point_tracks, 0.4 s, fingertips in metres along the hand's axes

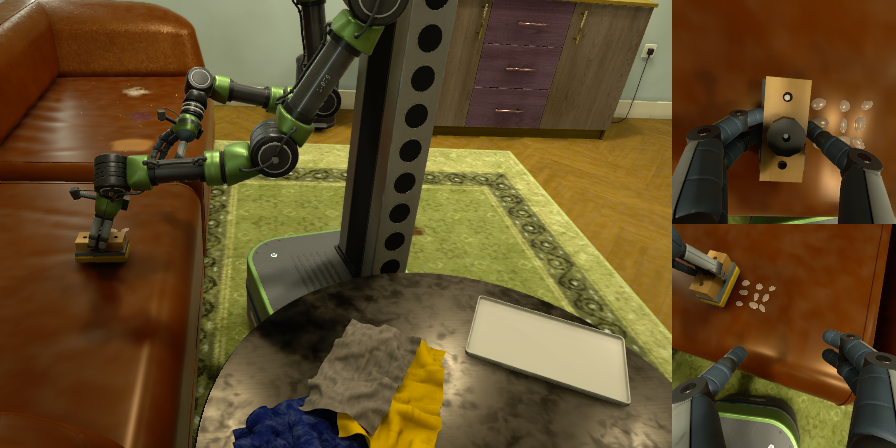R -464 -164 1482, -57 81 17, -50 -50 71, 84, tips 0 -51 146, 12 50 147, -12 50 146. L -568 36 1323, -39 80 46, -12 -54 83, 38, tips 0 29 145, 12 -27 146, -12 -27 146. Base. Camera 1284, 9 -84 -53
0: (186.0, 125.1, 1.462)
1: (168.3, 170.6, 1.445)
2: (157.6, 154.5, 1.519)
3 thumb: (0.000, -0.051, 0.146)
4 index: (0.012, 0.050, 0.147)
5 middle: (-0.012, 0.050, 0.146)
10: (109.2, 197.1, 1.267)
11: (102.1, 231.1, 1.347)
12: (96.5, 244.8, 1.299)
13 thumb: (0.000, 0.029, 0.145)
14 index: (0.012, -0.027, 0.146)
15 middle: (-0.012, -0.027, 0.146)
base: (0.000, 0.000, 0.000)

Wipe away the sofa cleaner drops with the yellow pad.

0: (186.1, 125.1, 1.462)
1: (168.4, 170.6, 1.445)
2: (157.7, 154.5, 1.519)
5 middle: (-0.012, 0.050, 0.147)
10: (114.8, 190.2, 1.321)
11: (106.8, 224.9, 1.394)
12: (102.9, 234.4, 1.358)
13 thumb: (0.000, -0.001, 0.134)
14 index: (0.012, -0.001, 0.136)
15 middle: (-0.012, -0.004, 0.138)
base: (0.000, 0.000, 0.001)
